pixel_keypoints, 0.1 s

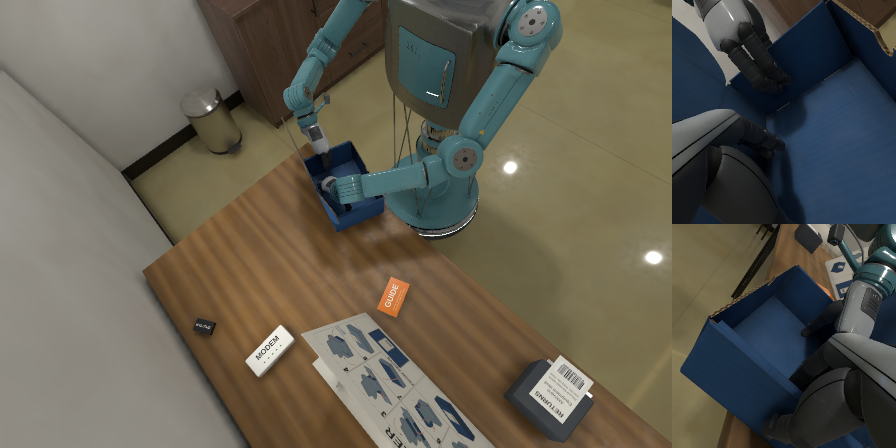R -31 -211 1165, 15 47 87, 36 79 -49, 11, tips 13 33 125, 17 59 123, 4 60 122. L 4 -76 1117, 12 45 88, 66 63 -41, 96, tips 16 7 123, 21 -104 125, 4 -106 125. Base. Camera 960, -14 -46 -88

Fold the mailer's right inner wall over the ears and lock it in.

R483369503488402501490408506t505543477i503478491m500493498 L495433505513482504490449505t501500500i500498500m500502500 B500500500
